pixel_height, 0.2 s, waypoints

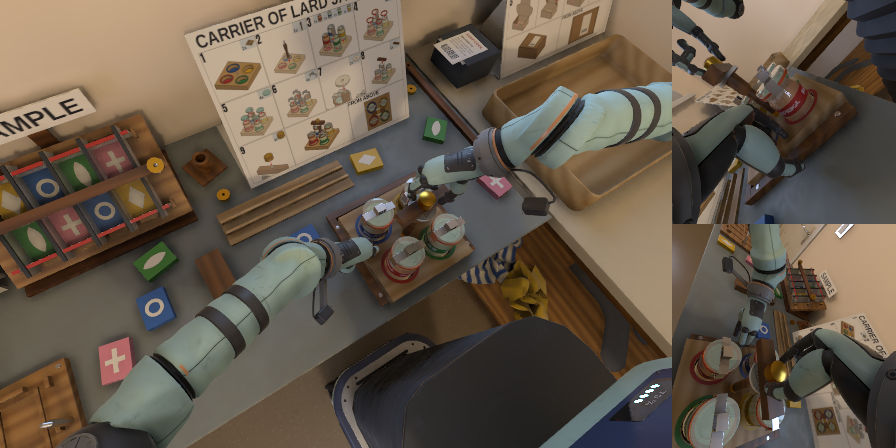R 176 479 266, 1 100 1, -99 1 14, 20, tips 12 16 105, 12 62 106, 5 36 57. L 82 625 206, 19 97 12, -83 23 -51, 22, tips 13 -15 104, 13 -64 105, 6 -36 62. Base. Camera 656, 5 91 41, 100 -6 0

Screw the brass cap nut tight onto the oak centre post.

R427197178498414500501t500500500i500500500m500500505 L359261026499500501498t500500500i501503500m500500500 B501500500
